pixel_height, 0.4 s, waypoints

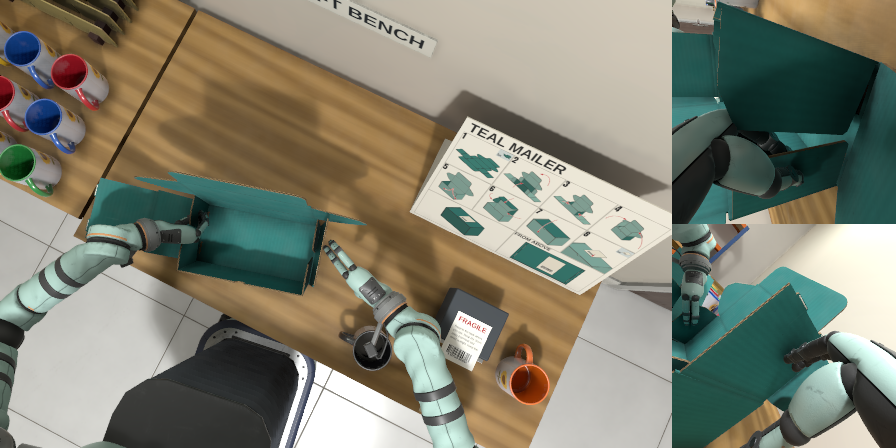R 4 928 22, -39 79 47, -52 -61 60, 81, tips 13 -11 103, 17 89 104, 3 90 105. L -309 1026 125, 16 78 60, -96 -1 27, 0, tips 12 -34 104, 17 -44 105, 3 -43 105. Base. Camera 1090, -1 99 11, 100 1 0

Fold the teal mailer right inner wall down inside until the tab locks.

R304255152503484497500t500500500i500500500m500500500 L197216059498500500500t507464477i498522487m502513493 B500500500
